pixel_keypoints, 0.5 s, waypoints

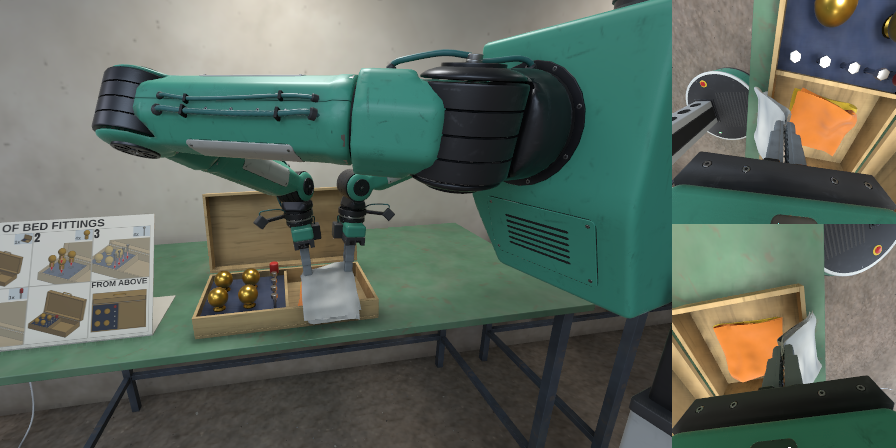R 30 107 857, -7 96 26, 18 27 -95, 3. L -71 113 832, 12 95 27, -18 -25 95, 3. Base. Camera 494, -2 -95 -30

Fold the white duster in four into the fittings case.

R510494562507557550509560559 L462498564469562551470565560 B500500500
